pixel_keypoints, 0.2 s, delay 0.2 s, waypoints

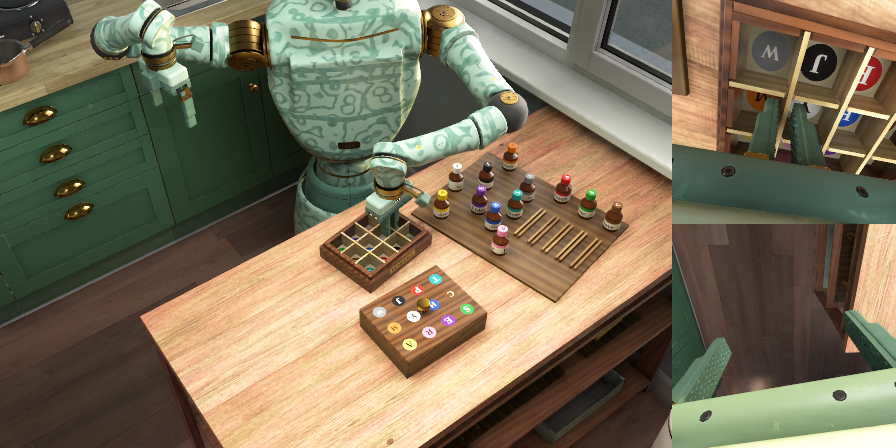R -352 -247 1549, 5 70 71, 72 47 -51, 110. L 125 10 1668, 5 70 72, -72 52 -46, 13. Base. Camera 1237, -4 -71 -71

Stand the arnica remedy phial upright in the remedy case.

R326258500320312500356347500 L552428482547492483557481483 B499500500
